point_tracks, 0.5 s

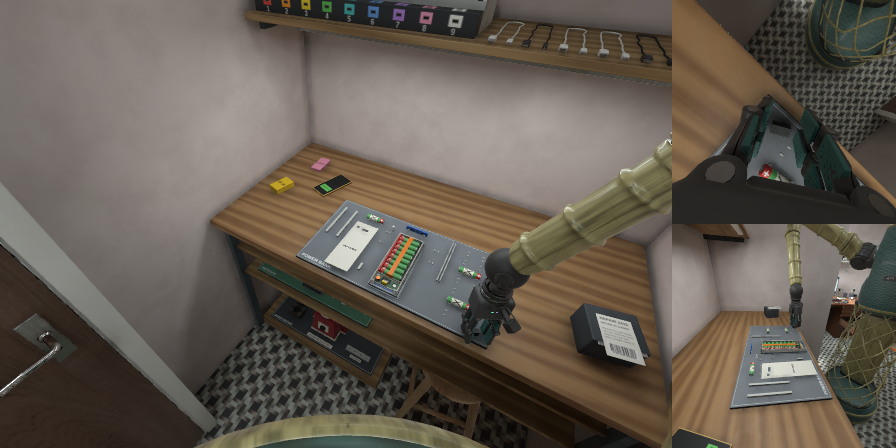R 361 277 803, 0 79 61, -100 -4 5, 39. Base. Camera 796, 0 -72 -69
0: (490.1, 300.9, 0.730)
1: (487.4, 331.5, 0.802)
2: (464.2, 330.2, 0.804)
base: (0.000, 0.000, 0.000)

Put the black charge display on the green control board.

0: (490.5, 301.2, 0.729)
1: (482.7, 331.4, 0.802)
2: (469.4, 330.7, 0.804)
